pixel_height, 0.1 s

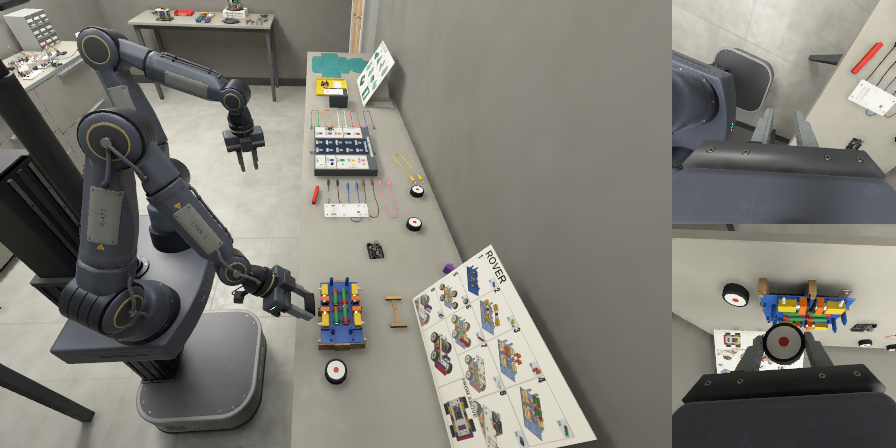R -46 707 404, 70 71 1, -12 11 99, 56. L -252 580 819, 0 100 0, 93 0 38, 30. Base. Camera 853, 3 71 70, 100 -4 0

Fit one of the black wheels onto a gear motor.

R303311121512508500490 L248165273
